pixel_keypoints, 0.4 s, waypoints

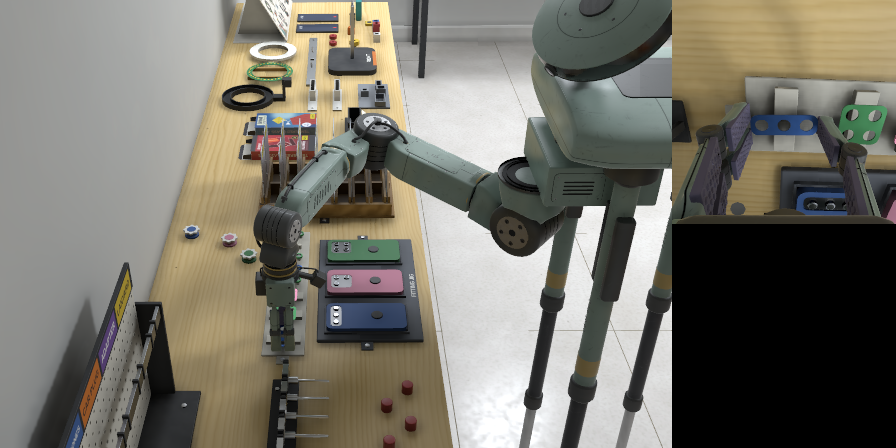R -103 209 1649, 0 83 55, -3 -55 83, 62. Base. Camera 1120, -1 -83 -55

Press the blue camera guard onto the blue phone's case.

R473550506475642507474605504 B500500500
